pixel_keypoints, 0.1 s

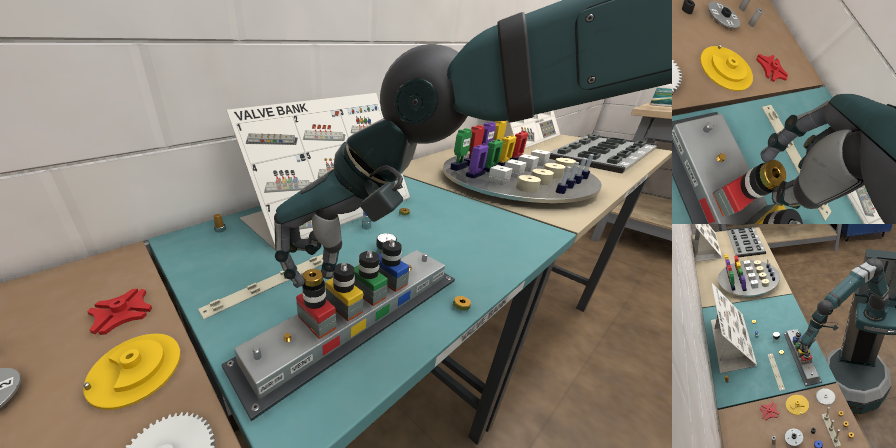R -30 61 392, 2 88 48, -91 -19 38, 2, tips 1 34 124, 30 58 125, 7 45 70. Base. Camera 360, -2 -88 -47

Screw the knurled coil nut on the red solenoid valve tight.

R469436500481573502469569498t508506500i495492497m500500499 B500500500
